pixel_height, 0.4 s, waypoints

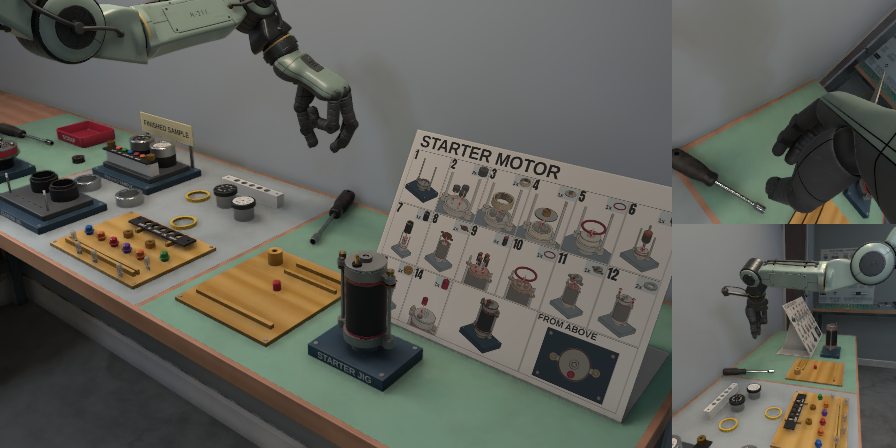R -24 398 1211, 0 100 0, 94 0 -34, 27, tips 20 33 148, 31 79 150, 8 80 150, -14 49 80. Base. Camera 580, 0 42 91, 100 1 0

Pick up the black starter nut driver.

R325189082500500500501t500500500i500500500m500500500r500500500 B500500500
